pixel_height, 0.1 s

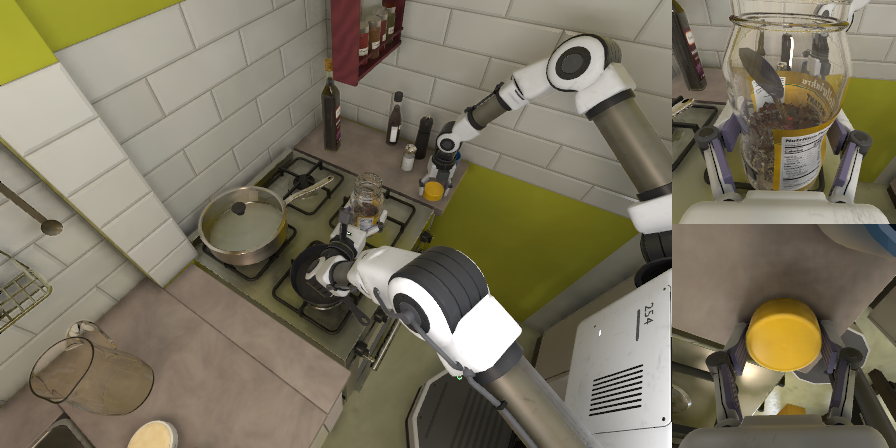R 306 760 710, -1 100 0, 100 1 -7, 65. L 66 597 501, 47 2 88, 88 0 -47, 76. Camera 773, -2 80 61, 100 2 0

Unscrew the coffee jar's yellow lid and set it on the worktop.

R432191008500500499490 L367207177500500500490
